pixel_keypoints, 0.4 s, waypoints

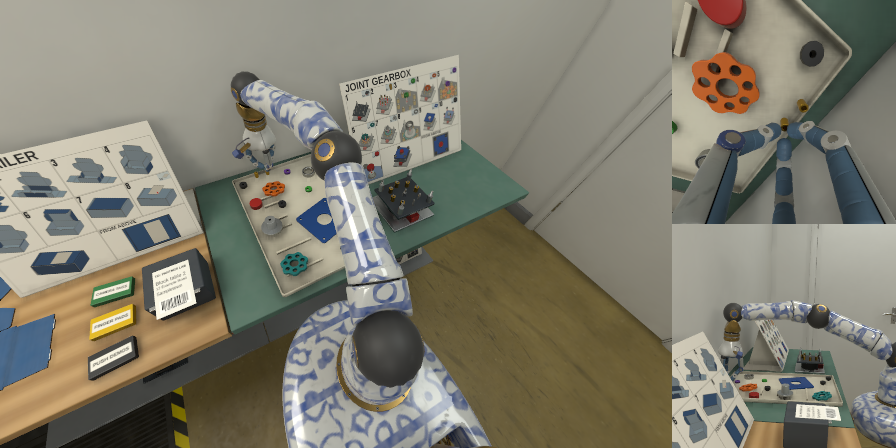R -225 -189 854, -4 54 84, -52 -73 45, 9, tips 0 -12 147, 11 7 147, -11 7 146. Base. Camera 613, 0 -60 -80

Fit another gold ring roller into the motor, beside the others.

R422367507432417506425407507t500500500i500500500m500500501
